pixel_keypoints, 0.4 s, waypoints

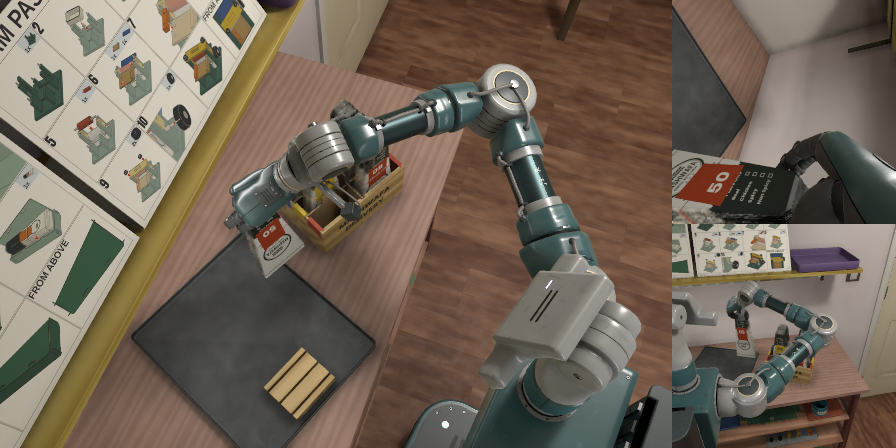R -144 -29 1119, -31 -1 95, -72 65 -23, 45, tips 16 16 124, 24 77 126, 7 75 125, -10 43 56, -22 41 51. Base. Camera 1317, -4 -45 -89

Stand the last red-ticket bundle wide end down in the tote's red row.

R472412498471411498448439503t500513499i499491499m500496499r500499500l500500500 B500500500
